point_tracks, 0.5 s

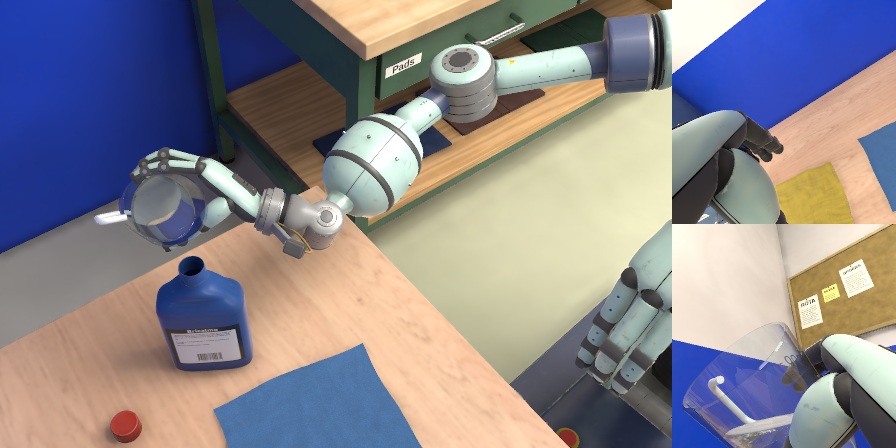R -238 -22 948, -94 35 5, -35 -91 -23, 86, tips 14 -5 124, 21 95 125, 4 96 126, -13 96 122. L 253 82 607, 0 65 76, 76 -50 42, 96, tips 15 12 123, 21 -106 124, 4 -106 125, -13 -107 122. Camera 953, 0 -65 -76
0: (239.6, 174.8, 0.943)
1: (170.9, 242.7, 0.960)
2: (138.5, 169.4, 0.936)
3: (0.014, -0.005, 0.124)
4: (0.021, 0.095, 0.125)
5: (0.004, 0.096, 0.126)
6: (-0.013, 0.096, 0.122)
10: (686.9, 229.1, 0.515)
11: (673.1, 283.7, 0.631)
12: (592.3, 359.7, 0.582)
13: (0.015, 0.012, 0.123)
14: (0.021, -0.106, 0.124)
15: (0.004, -0.106, 0.125)
16: (-0.013, -0.107, 0.122)

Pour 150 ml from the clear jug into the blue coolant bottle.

0: (241.3, 176.6, 0.942)
1: (169.9, 238.7, 0.959)
2: (142.4, 174.9, 0.937)
3: (0.014, 0.024, 0.127)
4: (0.021, 0.074, 0.126)
5: (0.004, 0.084, 0.125)
6: (-0.012, 0.087, 0.122)
10: (687.6, 228.6, 0.515)
11: (673.5, 283.4, 0.631)
12: (592.7, 359.2, 0.583)
